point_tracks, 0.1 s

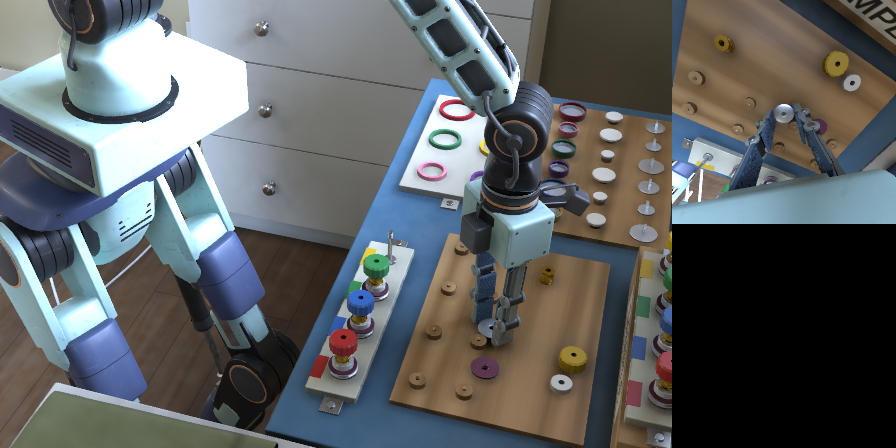R 191 114 1211, 0 78 62, 44 56 -70, 32. Base. Camera 873, 0 -78 -62
0: (502.4, 240.1, 1.137)
1: (480.3, 303.2, 1.230)
2: (504.2, 330.0, 1.193)
base: (0.000, 0.000, 0.000)

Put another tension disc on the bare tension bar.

0: (502.2, 224.0, 1.126)
1: (482.8, 291.6, 1.215)
2: (501.2, 312.7, 1.186)
